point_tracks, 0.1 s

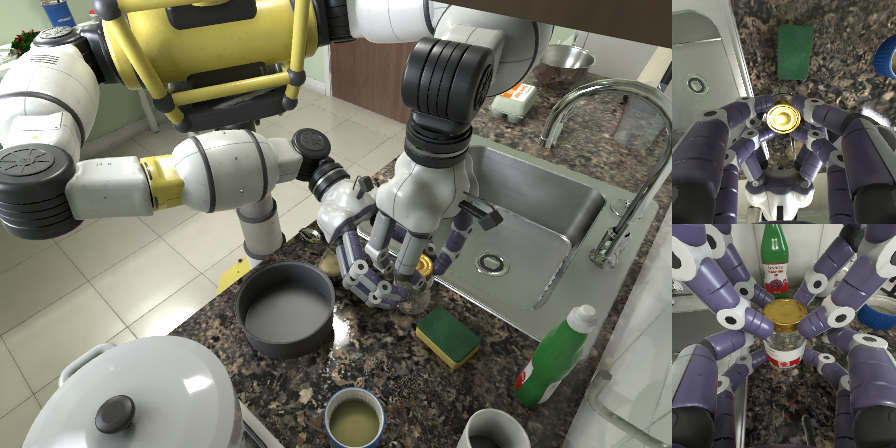R 140 111 757, 60 76 -26, -77 46 -43, 62, tips 30 -42 234, 29 46 234, -29 45 234, -29 -41 234. L 142 71 705, 3 71 70, -76 47 -44, 27, tips 30 24 234, 29 -28 233, -29 -28 233, -29 26 234. Camera 1569, -3 -71 -70
0: (369.8, 232.8, 0.788)
1: (423.7, 270.1, 0.775)
2: (393.6, 293.0, 0.739)
3: (0.030, -0.042, 0.234)
4: (0.029, 0.046, 0.234)
5: (-0.029, 0.045, 0.234)
6: (-0.029, -0.041, 0.234)
10: (423.5, 213.5, 0.621)
11: (406.2, 269.9, 0.695)
12: (424.0, 256.3, 0.715)
13: (0.030, 0.024, 0.234)
14: (0.029, -0.028, 0.233)
15: (-0.029, -0.028, 0.233)
16: (-0.029, 0.026, 0.234)

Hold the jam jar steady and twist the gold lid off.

0: (369.6, 232.9, 0.789)
1: (421.0, 272.0, 0.772)
2: (396.2, 290.7, 0.742)
3: (0.029, -0.017, 0.226)
4: (0.029, 0.008, 0.222)
5: (-0.029, 0.008, 0.223)
6: (-0.029, -0.006, 0.222)
10: (424.2, 213.5, 0.621)
11: (412.9, 269.5, 0.695)
12: (418.7, 256.8, 0.715)
13: (0.028, 0.002, 0.224)
14: (0.031, 0.005, 0.219)
15: (-0.027, 0.004, 0.219)
16: (-0.027, -0.007, 0.219)
